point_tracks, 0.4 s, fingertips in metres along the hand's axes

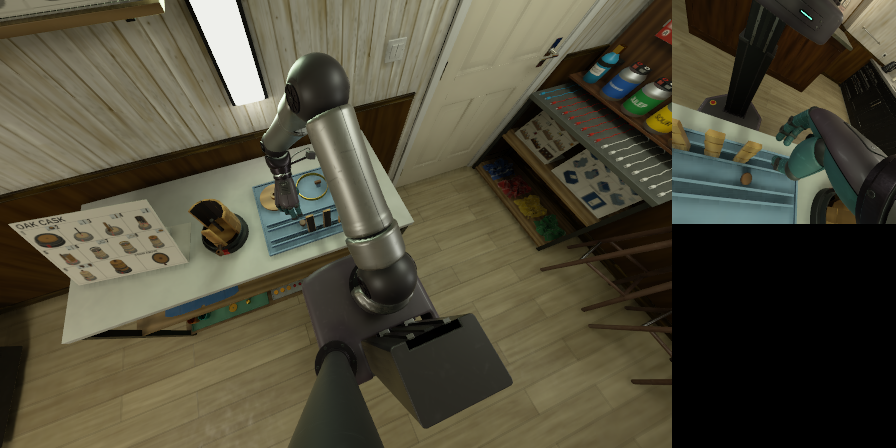R -137 -52 806, 8 42 90, 13 89 -43, 23, tips 15 27 124, 24 66 126, 6 66 126, -10 40 66, -22 39 59. Base. Camera 918, 0 -43 -90
0: (288.0, 190.2, 0.698)
1: (296.7, 203.5, 0.815)
2: (297.4, 214.0, 0.797)
3 thumb: (0.015, 0.027, 0.124)
4 index: (0.024, 0.066, 0.126)
5 middle: (0.006, 0.066, 0.126)
6 ring: (-0.010, 0.040, 0.066)
7 little: (-0.022, 0.039, 0.059)
base: (0.000, 0.000, 0.000)

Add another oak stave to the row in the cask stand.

0: (300.2, 195.8, 0.722)
1: (306.0, 207.7, 0.840)
2: (309.5, 217.3, 0.822)
5 middle: (0.006, 0.066, 0.125)
7 little: (-0.021, 0.039, 0.059)
